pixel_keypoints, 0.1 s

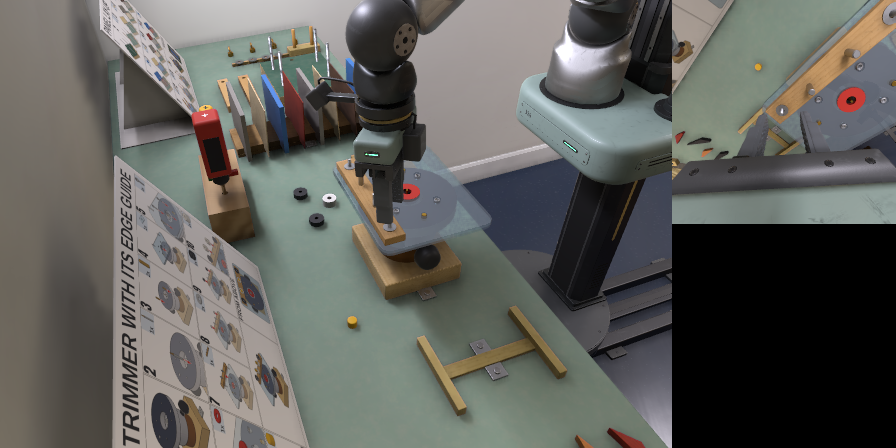R 72 -27 707, 10 79 60, 36 -59 72, 39. Base. Camera 641, -5 -75 -66

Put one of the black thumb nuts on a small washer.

R534312521532453521545418520 B500500500
